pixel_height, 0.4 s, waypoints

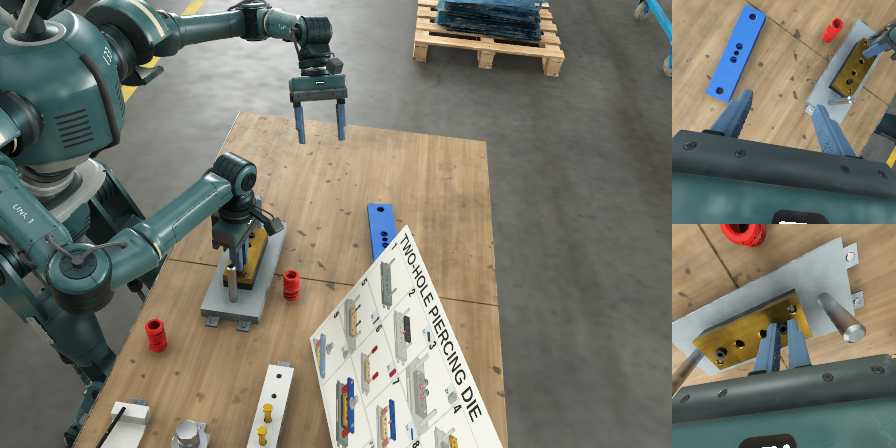R -138 855 862, 0 100 0, -33 0 -94, 11. L 10 712 1090, 13 84 -53, -97 0 -24, 72. Base. Camera 925, 4 66 75, 100 -6 0

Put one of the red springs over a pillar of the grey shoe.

R239260070500526500489 L321135212 B499500500
